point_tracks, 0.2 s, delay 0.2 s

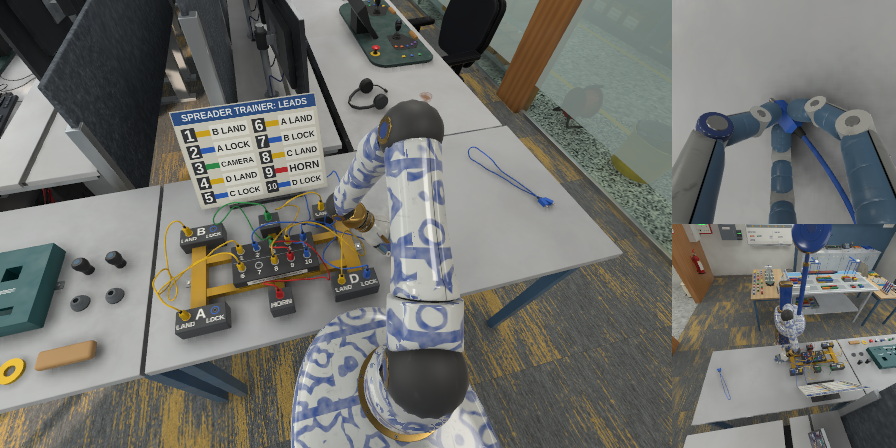R 187 59 902, 70 41 58, -71 40 58, 10, tips 0 -11 147, 13 5 146, -13 4 146. Base. Camera 1584, 0 -58 -81
0: (372.5, 226.5, 0.832)
1: (402.3, 241.1, 0.893)
2: (394.0, 244.8, 0.910)
3: (0.000, -0.011, 0.147)
4: (0.013, 0.005, 0.146)
5: (-0.013, 0.004, 0.146)
base: (0.000, 0.000, 0.000)

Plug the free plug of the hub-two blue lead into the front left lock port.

0: (372.8, 225.1, 0.827)
1: (401.4, 240.6, 0.891)
2: (395.7, 243.1, 0.903)
3: (0.000, -0.001, 0.140)
4: (-0.003, -0.001, 0.138)
5: (0.004, -0.003, 0.137)
